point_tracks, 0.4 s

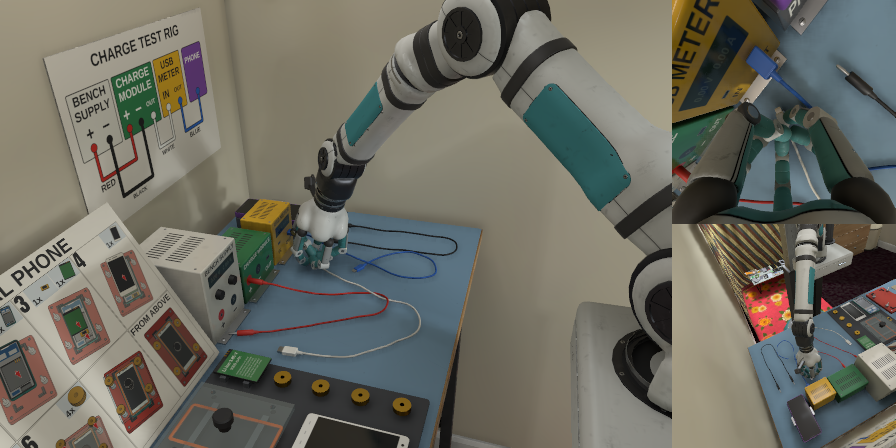R -51 69 1158, -25 73 64, 80 53 -29, 2, tips 0 0 128, 12 -4 147, 9 10 132, -10 9 132, -12 -4 146. Base. Camera 647, -4 -87 -50
0: (324.0, 213.1, 1.081)
1: (305.9, 253.8, 1.161)
2: (314.2, 259.5, 1.155)
3: (0.000, 0.000, 0.128)
4: (0.012, -0.004, 0.147)
5: (0.009, 0.010, 0.132)
6: (-0.010, 0.009, 0.132)
7: (-0.012, -0.004, 0.146)
base: (0.000, 0.000, 0.000)

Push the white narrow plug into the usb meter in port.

0: (324.1, 214.0, 1.081)
1: (306.0, 255.0, 1.160)
2: (313.7, 260.3, 1.154)
4: (0.011, -0.002, 0.146)
5: (0.007, 0.008, 0.132)
6: (-0.008, 0.008, 0.131)
7: (-0.010, -0.004, 0.147)
